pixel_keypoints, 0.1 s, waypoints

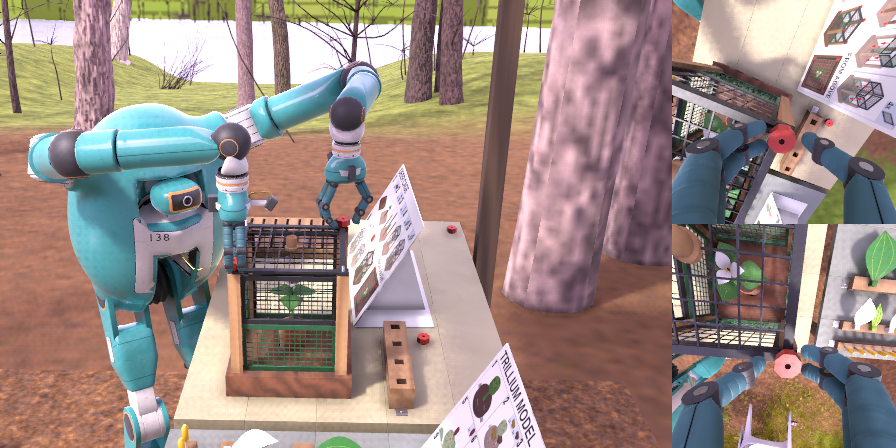R -195 68 1506, -2 92 40, 14 40 -91, 38, tips 0 -28 145, 12 26 146, -12 26 146. L 18 -11 1697, -2 92 40, 94 -12 33, 38, tips 0 28 145, 12 -27 146, -12 -27 147. Base. Camera 974, 2 -91 -40

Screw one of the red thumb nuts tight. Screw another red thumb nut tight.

R397465500392544495405559505t500504500i500496500m500496500 L509413500514486504500495496t500495500i500504500m500505500 B500500500
